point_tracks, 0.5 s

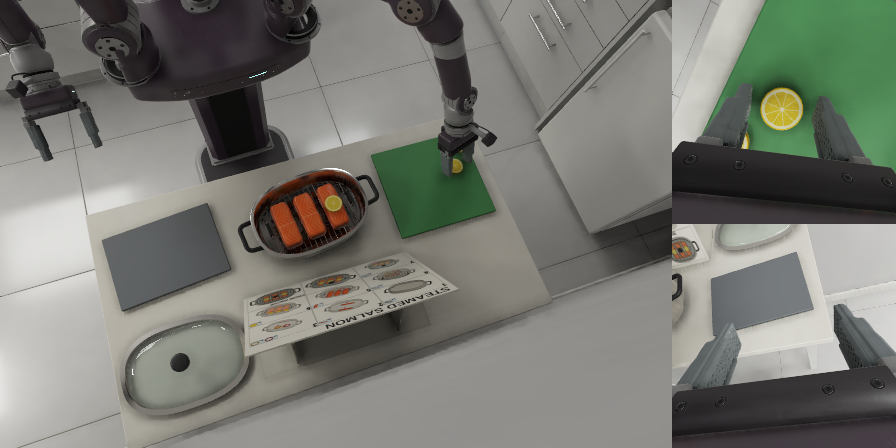R -561 -161 974, 24 91 34, -95 29 -11, 94. L 326 -160 1232, 18 61 77, -81 54 -24, 62. Base. Camera 1128, 6 -32 -95
0: (45.2, 90.4, 0.933)
1: (97.9, 140.1, 0.980)
2: (43.4, 154.6, 0.968)
10: (457.4, 128.9, 1.139)
11: (445.0, 171.1, 1.222)
12: (467.6, 155.6, 1.241)
base: (0.000, 0.000, 0.000)

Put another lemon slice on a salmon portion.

0: (45.1, 90.2, 0.933)
1: (97.8, 139.9, 0.980)
2: (43.4, 154.5, 0.968)
10: (456.6, 130.3, 1.145)
11: (444.5, 172.2, 1.228)
12: (467.0, 156.7, 1.247)
